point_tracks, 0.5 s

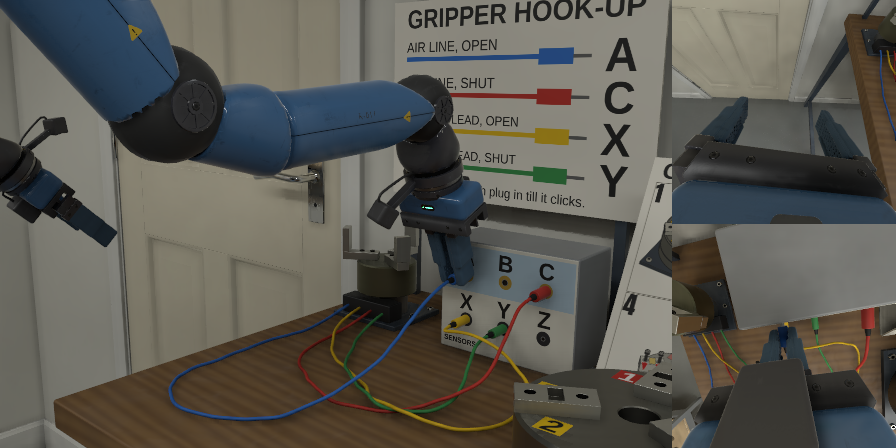R 152 59 931, 26 85 45, 73 13 -67, 13. L -369 4 1104, 53 56 64, 65 23 -73, 94. Base. Camera 1209, -1 -98 -20
0: (436.4, 187.1, 0.876)
1: (444.7, 267.6, 0.942)
2: (466.3, 272.1, 0.920)
10: (25.7, 178.3, 1.027)
11: (105.5, 234.8, 1.062)
12: (74.7, 217.4, 1.145)
base: (0.000, 0.000, 0.000)

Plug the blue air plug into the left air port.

0: (445.1, 184.7, 0.889)
1: (457.4, 264.5, 0.951)
2: (470.7, 267.2, 0.937)
10: (28.1, 178.9, 1.029)
11: (107.5, 235.5, 1.064)
12: (76.6, 218.2, 1.147)
